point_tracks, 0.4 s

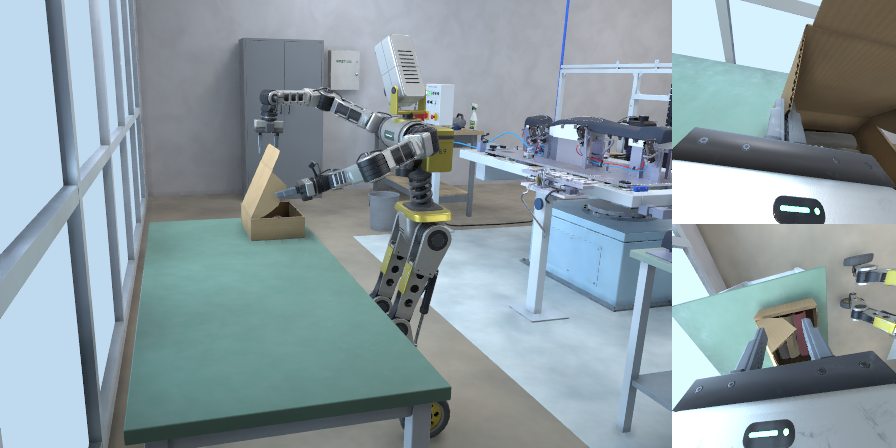R -272 -293 2362, -5 97 23, 96 -1 27, 50. L -202 -106 2092, -96 24 -15, -20 -21 96, 2. Base. Camera 580, 2 -97 -25
0: (267.8, 119.4, 2.334)
1: (258.3, 149.6, 2.353)
2: (275.6, 150.0, 2.371)
10: (310.6, 185.3, 2.109)
11: (277.6, 192.6, 2.102)
12: (278.2, 193.7, 2.081)
base: (0.000, 0.000, 0.000)

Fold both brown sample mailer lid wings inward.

0: (267.8, 119.5, 2.334)
1: (258.3, 149.6, 2.352)
2: (275.6, 150.0, 2.371)
10: (311.9, 187.4, 2.116)
11: (278.6, 193.1, 2.106)
12: (279.5, 194.3, 2.084)
